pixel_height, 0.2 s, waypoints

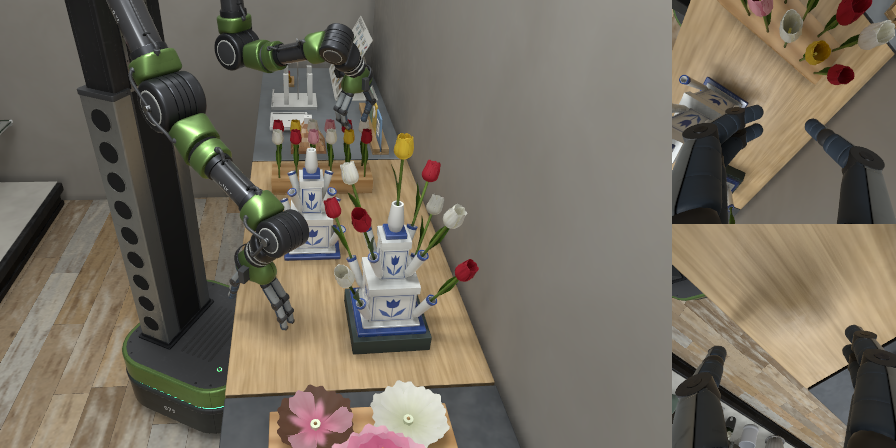R -146 783 813, -1 100 1, 85 1 -52, 126, tips 0 -75 146, 12 74 147, -12 74 147. L 67 589 1358, 0 100 6, 80 -3 59, 46, tips 0 32 145, 12 -31 146, -12 -31 147. Base. Camera 873, 1 57 82, 100 -2 0

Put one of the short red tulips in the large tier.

R258306090 L362115271503462494499t500500500i500500500m500499500 B500500500
